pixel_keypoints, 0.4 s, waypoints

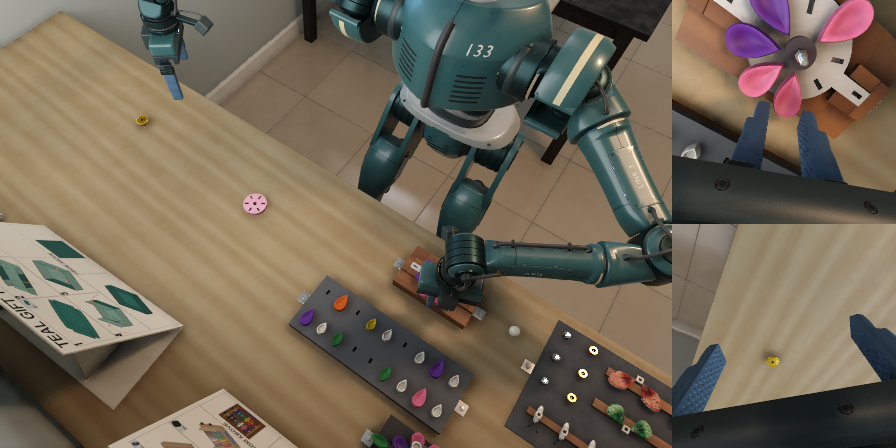R -335 -322 1039, -2 50 86, 7 86 -50, 110. L 205 155 958, -1 50 87, 97 21 -11, 26. Base. Camera 962, 1 -50 -87

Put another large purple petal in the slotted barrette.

L613688410612727415587702426 B500500500
